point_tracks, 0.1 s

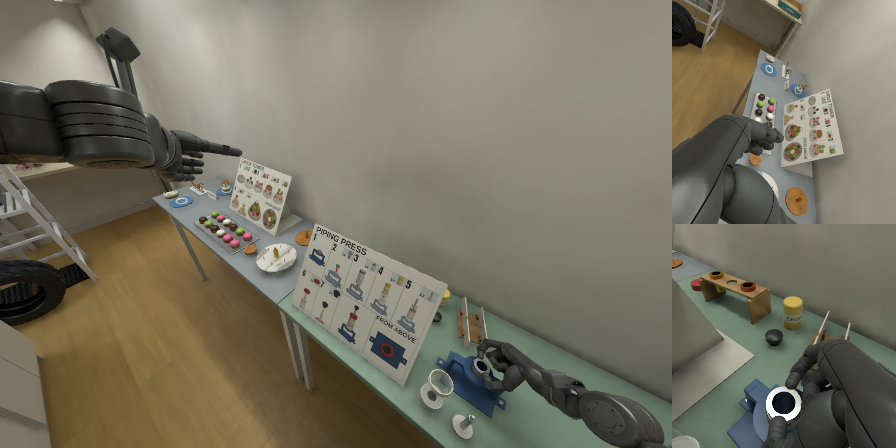R 352 352 551, -57 57 60, 26 -57 78, 18, tips 18 24 106, 17 69 109, 6 45 63, -10 43 56, -22 42 51. L -243 -138 450, 46 -11 88, 89 4 -45, 96, tips 15 12 123, 21 -106 124, 4 -106 125, -13 -107 122, -28 -104 102. Base. Head 6 36. Camera 694, 0 -81 -58
0: (531.6, 355.9, 0.479)
1: (480.2, 374.6, 0.536)
2: (476.5, 358.2, 0.566)
3: (0.018, 0.024, 0.106)
4: (0.017, 0.069, 0.109)
5: (0.006, 0.045, 0.063)
6: (-0.010, 0.043, 0.056)
7: (-0.022, 0.042, 0.051)
10: (141.2, 141.7, 0.344)
11: (233.8, 151.3, 0.424)
12: (196.5, 156.9, 0.477)
13: (0.015, 0.012, 0.123)
14: (0.021, -0.106, 0.124)
15: (0.004, -0.106, 0.125)
16: (-0.013, -0.107, 0.122)
17: (-0.028, -0.104, 0.102)
base: (0.000, 0.000, 0.000)
head: (0.112, 0.624)

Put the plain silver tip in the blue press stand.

0: (531.4, 356.1, 0.479)
1: (479.3, 371.4, 0.542)
2: (477.1, 361.5, 0.560)
3: (0.018, 0.026, 0.105)
4: (0.018, 0.066, 0.108)
6: (-0.011, 0.042, 0.056)
7: (-0.021, 0.041, 0.052)
10: (141.4, 141.7, 0.344)
11: (234.0, 151.4, 0.424)
12: (196.6, 156.9, 0.477)
